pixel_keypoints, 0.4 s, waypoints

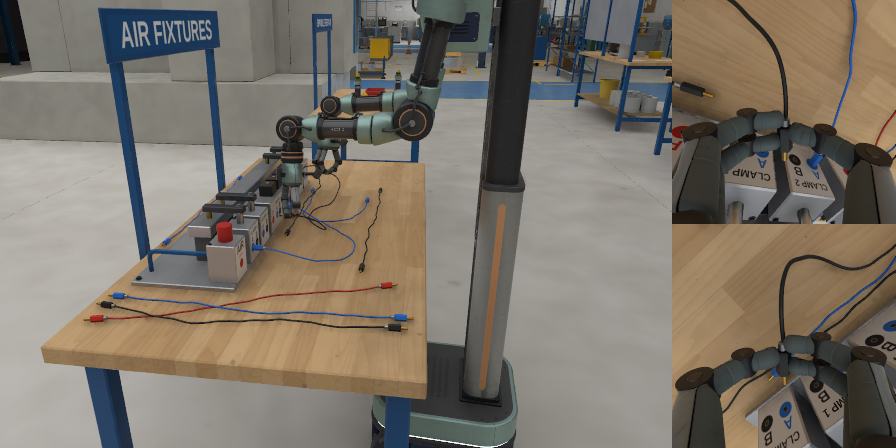R -31 -175 1848, -8 98 18, -69 8 -72, 4, tips 0 -12 129, 12 8 130, -12 10 130. L -118 -18 1414, -2 98 20, 27 19 -94, 4, tips 0 12 129, 12 -8 131, -12 -10 131. Base. Camera 584, -1 -93 -37

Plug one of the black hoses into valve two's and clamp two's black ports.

R491376475488429469486428472t500524480i500480485m500477485 L454418497452486495454484490t500475479i500522485m500523484 B500500500
